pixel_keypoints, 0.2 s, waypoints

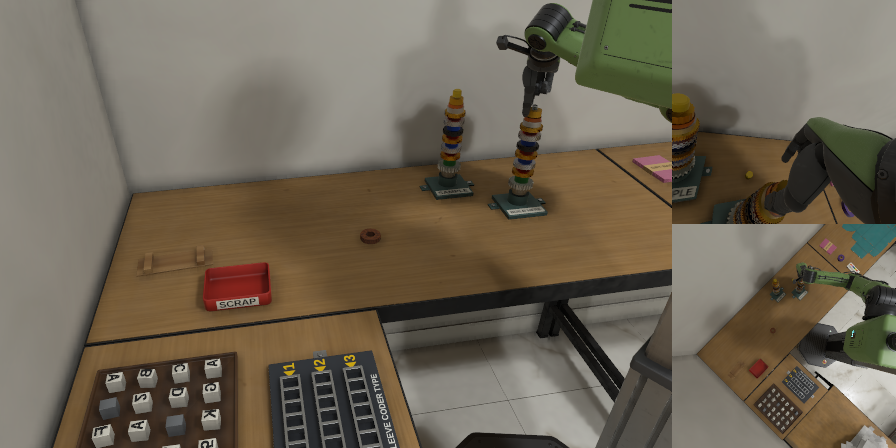R 442 -274 1198, 3 83 56, 42 -52 75, 33, tips 16 10 125, 15 73 125, 7 44 74, -10 40 66. Base. Camera 704, -2 -83 -56

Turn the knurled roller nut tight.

R695245491684329495684321486t503517499i500499500m500500499r500500500 B500500500
